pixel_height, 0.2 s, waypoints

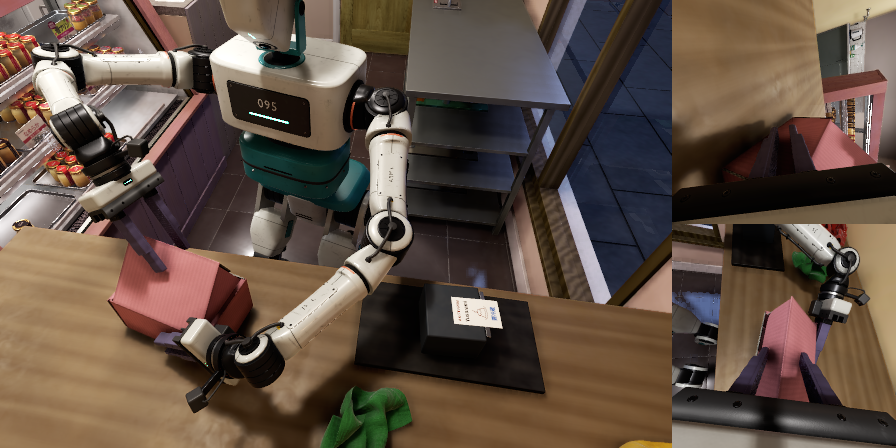R -303 588 473, 41 86 -31, -37 -16 -92, 56. L -313 718 358, -79 50 35, -47 -86 19, 20. Base. Camera 767, 1 73 69, 100 -1 0

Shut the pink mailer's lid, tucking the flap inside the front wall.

R170259167500500500499 L167343049500500500500 B500500500
